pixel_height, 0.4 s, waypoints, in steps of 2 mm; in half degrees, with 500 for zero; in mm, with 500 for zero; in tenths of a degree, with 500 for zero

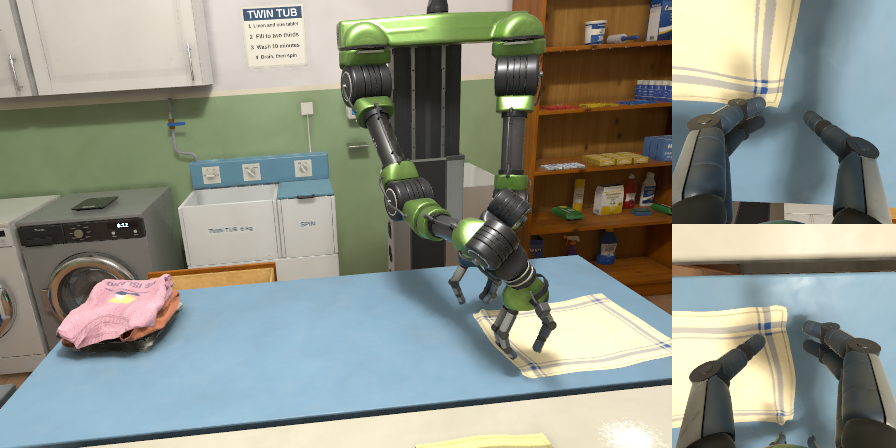R 345 552 838, 1 100 -6, -99 0 -16, 40, tips 0 -29 145, 12 28 147, -12 28 146. L 306 552 1063, -4 100 0, -99 -4 -17, 41, tips 0 30 145, 12 -28 146, -12 -28 146. Base. Camera 1458, -2 31 95, 100 6 0

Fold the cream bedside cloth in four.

R536348448500500500501i500500500m500500500 L483298448500500498501t500501500i500500500m500500500 B500500500
